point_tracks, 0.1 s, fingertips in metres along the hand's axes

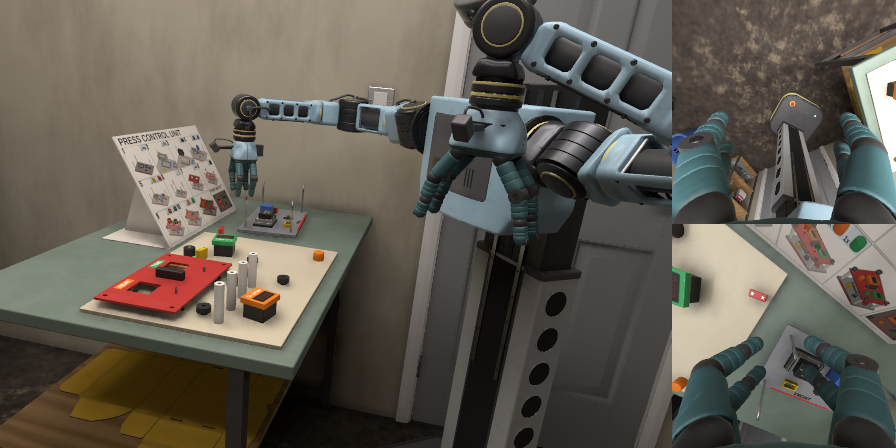R -260 -99 1333, -10 95 30, -41 -31 86, 42, tips 18 -29 131, 19 29 131, -19 29 131, -19 -29 131. L 173 -8 602, -9 95 28, -77 -25 59, 112, tips 19 66 131, 19 -66 131, -19 -66 131, -19 66 131. Base. Camera 1237, 9 -96 -28
0: (243.1, 144.2, 1.297)
1: (243.7, 190.2, 1.306)
2: (238.5, 184.7, 1.359)
3 thumb: (0.018, -0.029, 0.131)
4 index: (0.019, 0.029, 0.131)
5 middle: (-0.019, 0.029, 0.131)
6 ring: (-0.019, -0.029, 0.131)
10: (491.1, 119.3, 0.568)
11: (427.2, 204.7, 0.641)
12: (526.1, 230.3, 0.563)
13 thumb: (0.019, 0.066, 0.131)
14 index: (0.019, -0.066, 0.131)
15 middle: (-0.019, -0.066, 0.131)
16 ring: (-0.019, 0.066, 0.131)
base: (0.000, 0.000, 0.000)

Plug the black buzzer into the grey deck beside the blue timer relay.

0: (242.8, 144.3, 1.297)
1: (243.5, 190.3, 1.306)
2: (238.3, 184.8, 1.359)
4 index: (0.019, 0.028, 0.131)
10: (490.6, 119.3, 0.568)
11: (426.8, 204.8, 0.641)
12: (525.7, 230.3, 0.563)
base: (-0.012, -0.015, 0.107)
